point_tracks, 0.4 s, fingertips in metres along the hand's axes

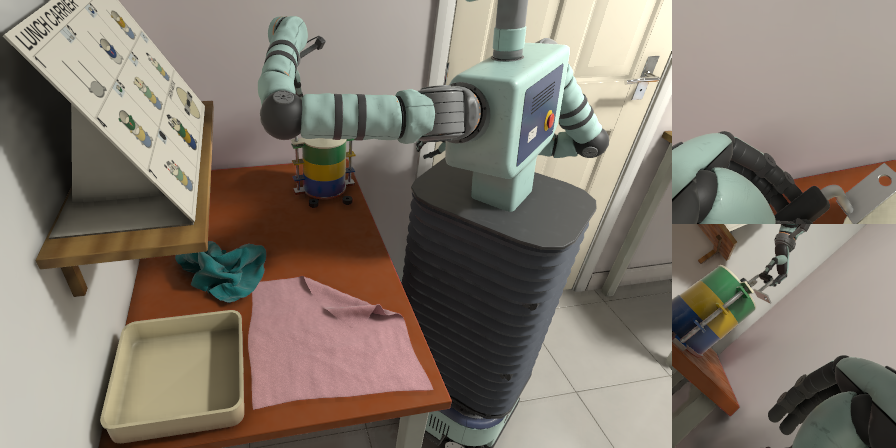R 277 -230 1513, -72 52 45, -69 -62 -38, 22, tips 13 22 105, 18 56 106, 4 56 105. L -106 -334 1262, 30 77 56, 60 30 -74, 13, tips 13 -25 104, 18 -50 105, 4 -51 105. Base. Camera 753, 1 -80 -59
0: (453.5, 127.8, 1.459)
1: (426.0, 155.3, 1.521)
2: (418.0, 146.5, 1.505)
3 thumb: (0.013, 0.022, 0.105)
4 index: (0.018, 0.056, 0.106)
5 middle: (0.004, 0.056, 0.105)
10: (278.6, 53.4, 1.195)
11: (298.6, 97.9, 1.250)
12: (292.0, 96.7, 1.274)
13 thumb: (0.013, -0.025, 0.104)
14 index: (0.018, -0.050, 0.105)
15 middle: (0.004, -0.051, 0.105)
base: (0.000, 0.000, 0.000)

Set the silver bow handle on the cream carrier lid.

0: (453.5, 127.9, 1.459)
1: (426.1, 155.3, 1.521)
2: (418.1, 146.5, 1.506)
3 thumb: (0.012, 0.022, 0.105)
4 index: (0.017, 0.056, 0.105)
10: (301.7, 53.4, 1.196)
11: (317.6, 99.3, 1.247)
12: (315.0, 98.0, 1.265)
13 thumb: (0.015, -0.040, 0.099)
14 index: (0.018, -0.040, 0.101)
15 middle: (0.004, -0.045, 0.102)
